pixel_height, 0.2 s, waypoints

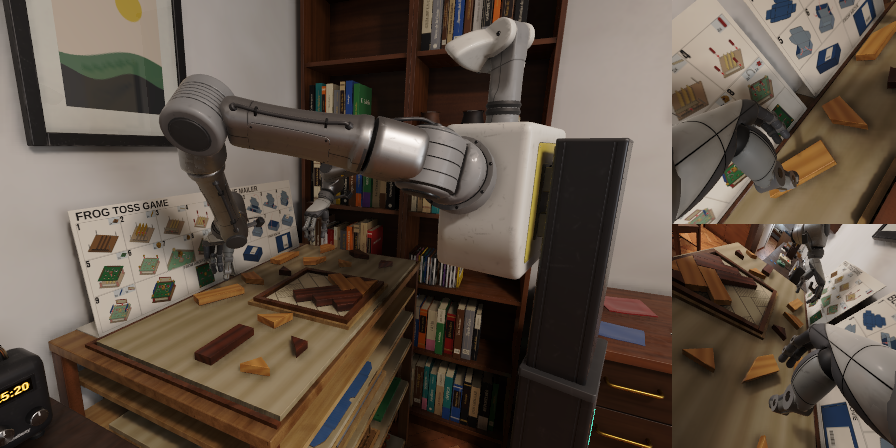R -68 343 1330, -2 100 -3, -62 -4 -79, 54, tips 13 16 134, 26 86 136, 7 86 135, -11 43 71. L -326 361 976, -2 100 3, 65 4 -76, 53, tips 13 -16 134, 26 -86 135, 7 -86 135, -11 -43 71. Base. Camera 449, 0 22 98, 100 -1 0

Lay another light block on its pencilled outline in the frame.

R316235106500499500501t500500500i500500500m500501500r500500500 L229276068499501500501t500501500i500500500m500501500r500500499 B500500500
